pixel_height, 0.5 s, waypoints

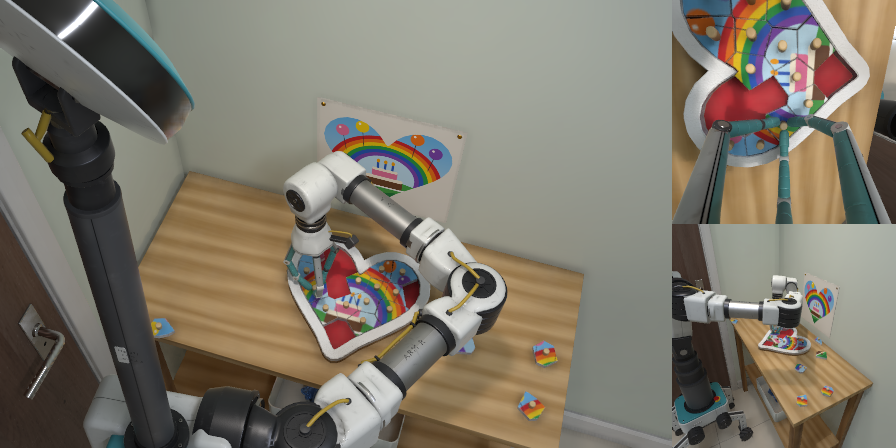R -15 1438 831, 4 99 -13, -72 -6 -69, 13, tips 0 -14 198, 10 6 199, -11 6 199. Base. Camera 1472, 2 82 57, 100 -2 0

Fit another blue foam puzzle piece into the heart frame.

R314284044500500500515t500493501i507504501m493503501 B500500500
